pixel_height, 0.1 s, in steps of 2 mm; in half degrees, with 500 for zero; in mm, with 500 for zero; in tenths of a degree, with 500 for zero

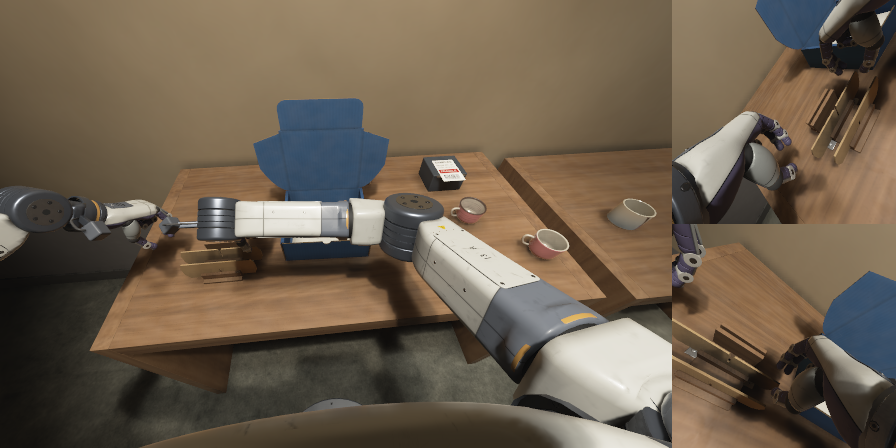R -221 505 374, -1 100 -1, -9 1 100, 28, tips 15 25 124, 23 69 125, 6 68 125, -10 40 66, -21 39 59. L -428 478 362, 1 100 0, -41 0 -91, 28, tips 15 -25 124, 24 -68 125, 6 -68 125, -10 -40 66, -22 -39 60. Base. Camera 1378, 0 76 65, 100 0 0

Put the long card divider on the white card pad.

R251246423501500499501t500500500i500500500m500500500r500500500l500500500 L160237450500500500501t500500500i500500500m500500500r500500500l500500500 B500500500
